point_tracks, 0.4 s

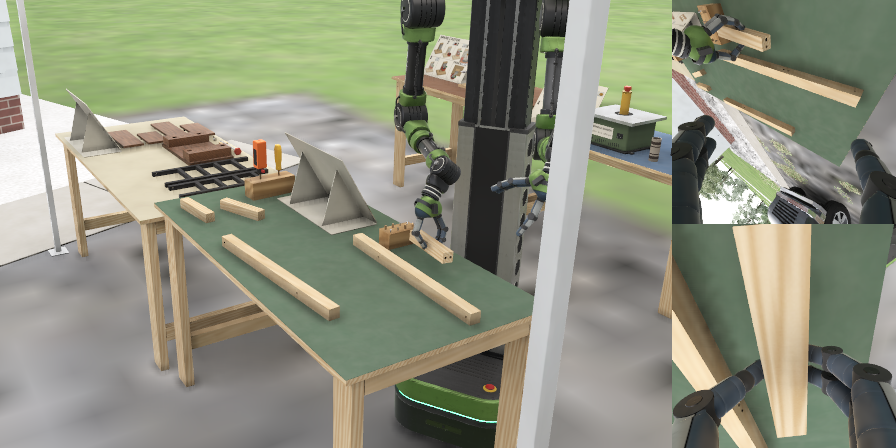R 298 62 2334, 8 98 20, 90 -16 41, 29, tips 0 -22 144, 12 24 146, -12 24 146. L 467 -39 1988, -68 56 47, 30 80 -52, 126, tips 0 75 145, 12 -74 147, -12 -74 147. Base. Camera 1815, 0 -92 -38
0: (427.2, 205.2, 2.311)
1: (422.7, 243.8, 2.324)
2: (435.9, 241.2, 2.344)
3: (0.000, -0.022, 0.144)
4: (0.012, 0.024, 0.146)
5: (-0.012, 0.024, 0.146)
10: (545.0, 182.3, 1.932)
11: (520.1, 230.2, 1.950)
12: (497.4, 187.3, 2.026)
13: (0.000, 0.075, 0.145)
14: (0.012, -0.074, 0.147)
15: (-0.012, -0.074, 0.147)
base: (0.000, 0.000, 0.000)

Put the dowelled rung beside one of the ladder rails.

0: (419.7, 204.3, 2.256)
1: (417.0, 243.4, 2.274)
2: (426.9, 241.6, 2.287)
3: (0.000, 0.011, 0.127)
4: (0.012, -0.006, 0.134)
5: (-0.012, -0.006, 0.133)
10: (545.0, 182.2, 1.932)
11: (520.1, 230.1, 1.950)
12: (497.4, 187.2, 2.027)
